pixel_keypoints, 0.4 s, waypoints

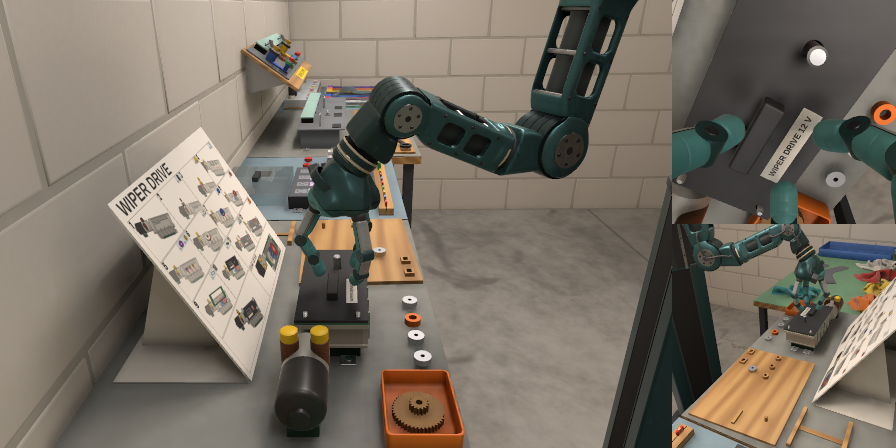R 13 63 758, 1 92 39, 100 0 -4, 47, tips 0 -36 153, 25 15 153, -26 15 152. Base. Camera 1329, -2 -92 -39

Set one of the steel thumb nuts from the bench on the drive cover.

R577467490553582489595580494t500507500i500500500m501500500 B500500500
